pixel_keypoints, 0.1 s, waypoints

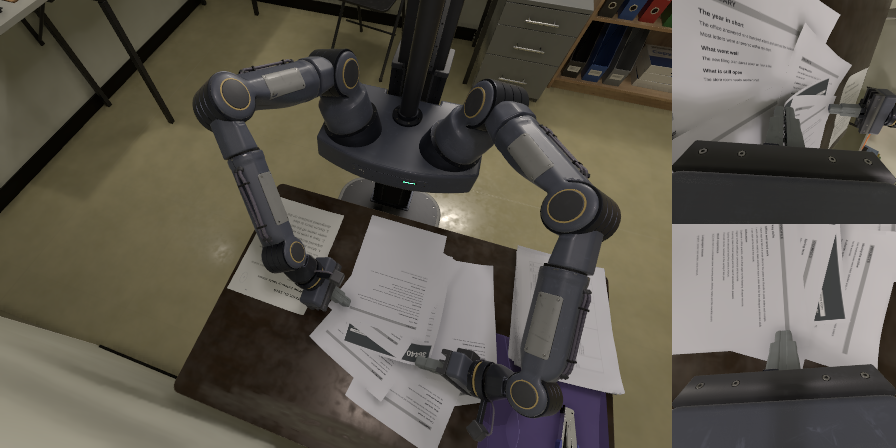R 21 187 832, 57 56 61, -32 83 -46, 0. L 188 300 742, -63 9 77, -65 -61 -46, 2. Base. Camera 834, -1 -49 -87

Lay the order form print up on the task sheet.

R478580502509608501506619501 L649731478593706482597711479 B500500500
